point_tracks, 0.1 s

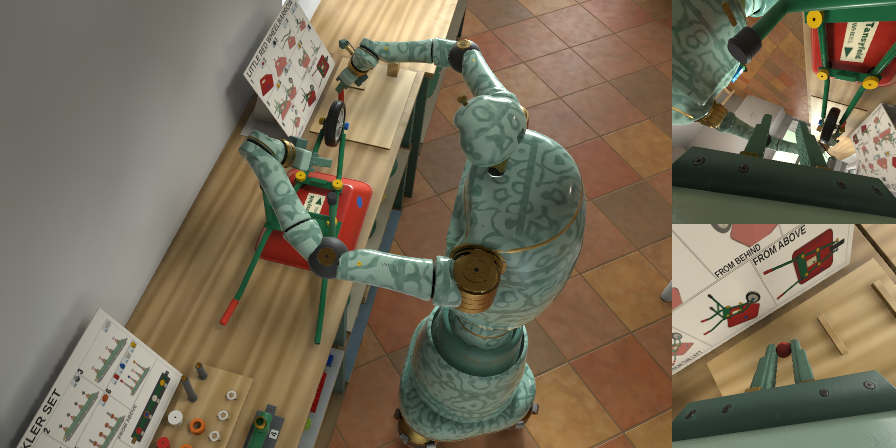R 19 -450 2187, -38 30 87, 60 -64 48, 20. L -38 -157 1657, 65 4 76, -71 -32 63, 35. Base. Camera 2391, 0 -59 -80
0: (355.9, 66.9, 2.082)
1: (337.3, 88.8, 2.177)
2: (344.6, 82.2, 2.197)
10: (285.6, 153.8, 1.566)
11: (312.1, 156.8, 1.674)
12: (327.6, 162.4, 1.640)
base: (0.000, 0.000, 0.000)

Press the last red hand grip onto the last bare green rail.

0: (356.0, 67.0, 2.082)
1: (339.2, 87.3, 2.182)
2: (342.9, 83.9, 2.192)
10: (285.6, 153.9, 1.566)
11: (312.1, 156.8, 1.674)
12: (327.5, 162.5, 1.640)
